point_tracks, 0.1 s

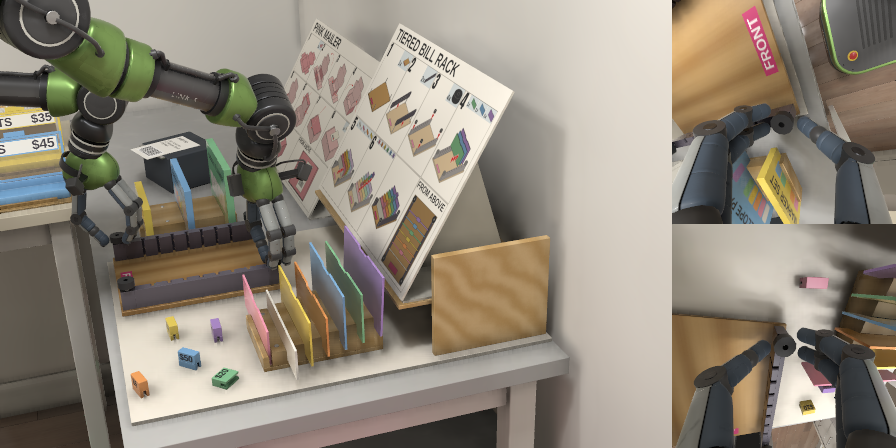R -97 46 1448, 16 96 22, 48 12 -87, 29, tips 0 -24 146, 12 23 146, -12 22 147. L -357 17 1551, 27 90 35, -95 18 27, 29, tips 0 23 145, 12 -23 147, -12 -22 147. Base. Camera 691, -5 -91 -41
0: (256.7, 176.3, 1.422)
1: (264.3, 251.3, 1.469)
2: (278.0, 256.0, 1.427)
3: (0.000, -0.024, 0.146)
4: (0.012, 0.023, 0.146)
5: (-0.012, 0.022, 0.147)
10: (87.7, 165.4, 1.508)
11: (101.0, 236.1, 1.557)
12: (127.8, 230.9, 1.544)
13: (0.000, 0.023, 0.145)
14: (0.012, -0.023, 0.147)
15: (-0.012, -0.022, 0.147)
base: (0.000, 0.000, 0.000)

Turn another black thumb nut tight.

0: (252.6, 177.1, 1.418)
1: (260.8, 252.2, 1.466)
2: (280.8, 254.5, 1.430)
3: (0.000, -0.023, 0.146)
5: (-0.012, 0.023, 0.147)
10: (86.5, 166.8, 1.501)
11: (99.8, 237.4, 1.552)
12: (128.8, 229.1, 1.549)
15: (-0.012, -0.023, 0.147)
